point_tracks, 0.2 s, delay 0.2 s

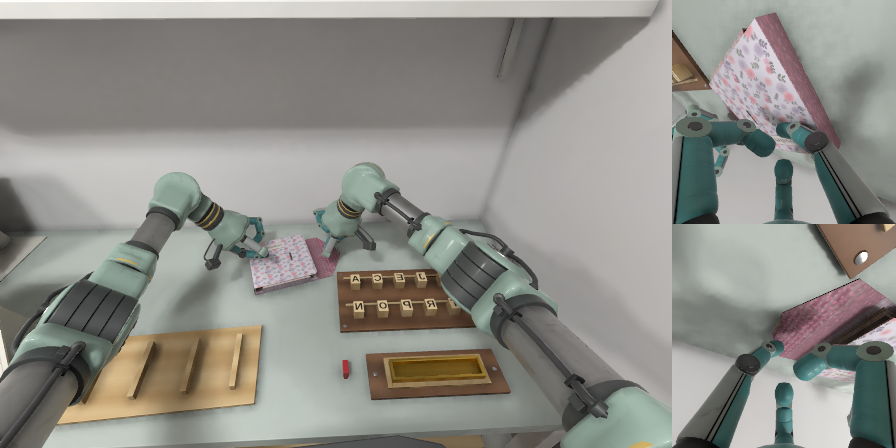R -18 43 807, -31 52 80, -93 2 -37, 15, tips 0 -9 151, 17 10 109, -16 10 109. L -176 71 766, 55 54 64, -78 60 17, 10, tips 0 -2 146, 16 -9 109, -16 -10 108. Base. Camera 565, 0 -78 -62
0: (343.6, 214.6, 0.711)
1: (334.3, 239.4, 0.814)
2: (321.5, 239.9, 0.801)
3: (0.000, -0.009, 0.151)
4: (0.017, 0.010, 0.109)
5: (-0.016, 0.010, 0.109)
10: (224.5, 226.2, 0.690)
11: (258.1, 256.0, 0.769)
12: (267.4, 248.7, 0.764)
13: (0.000, -0.002, 0.146)
14: (0.016, -0.009, 0.109)
15: (-0.016, -0.010, 0.108)
base: (0.000, 0.000, 0.000)

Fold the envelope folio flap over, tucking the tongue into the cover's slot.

0: (350.7, 213.8, 0.737)
1: (340.1, 238.0, 0.839)
2: (329.6, 238.4, 0.828)
3: (0.000, -0.001, 0.148)
10: (224.7, 227.0, 0.691)
11: (257.8, 256.9, 0.771)
12: (267.7, 249.2, 0.765)
13: (0.000, 0.005, 0.150)
15: (-0.017, -0.010, 0.108)
